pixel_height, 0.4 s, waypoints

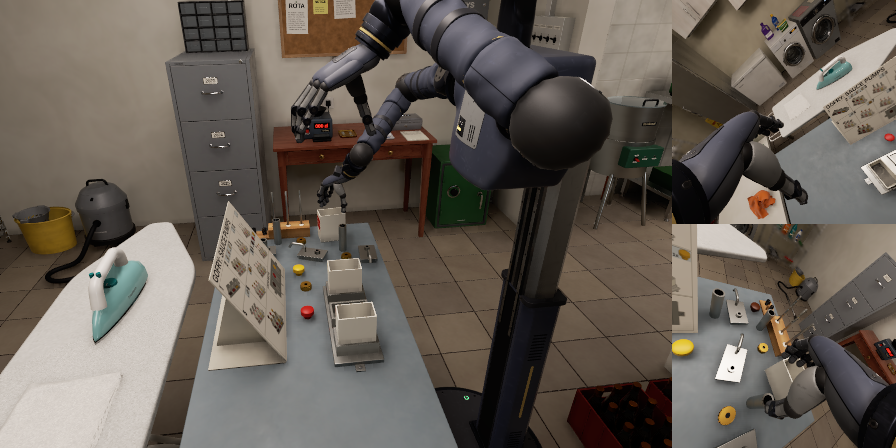R -24 629 1348, 0 100 0, -81 0 58, 72, tips 15 3 124, 21 90 125, 4 90 126, -13 91 121, -28 92 108. L -4 196 713, 0 100 0, 99 0 11, 96, tips 15 12 123, 21 -106 124, 4 -106 125, -13 -107 122, -28 -104 102. Base. Camera 807, -1 46 89, 100 2 0

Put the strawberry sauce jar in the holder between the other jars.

R329204154501559500499t500500500i500500500m500501500r500500500l500500500 L335130611 B500500500
